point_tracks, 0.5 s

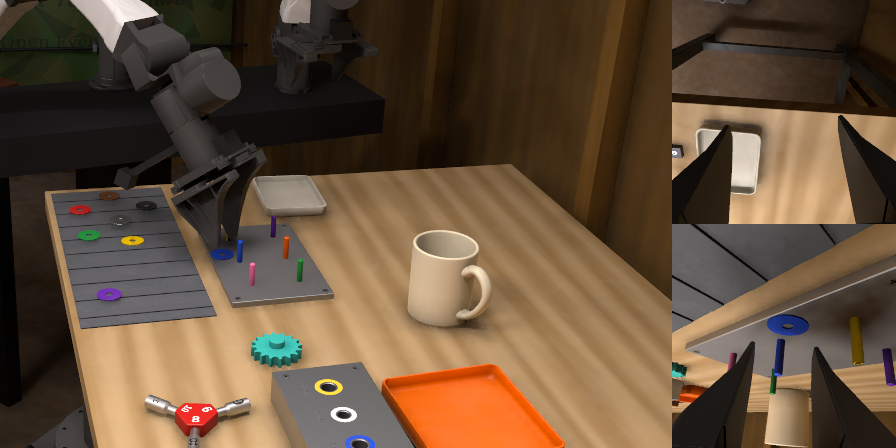R -150 15 1459, 48 87 8, 46 -33 82, 41. L -37 -229 1747, -6 91 42, 88 -15 45, 75. Camera 1493, 7 -90 -42
0: (174.3, 153.8, 1.449)
1: (206.8, 242.8, 1.434)
2: (232.1, 226.9, 1.484)
10: (315.2, 0.3, 1.697)
11: (337.9, 73.6, 1.768)
12: (283.6, 79.1, 1.726)

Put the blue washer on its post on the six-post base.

0: (172.9, 163.9, 1.455)
1: (205.8, 252.4, 1.440)
2: (230.9, 236.2, 1.490)
10: (315.2, 0.2, 1.697)
11: (337.9, 73.7, 1.768)
12: (283.6, 79.1, 1.726)
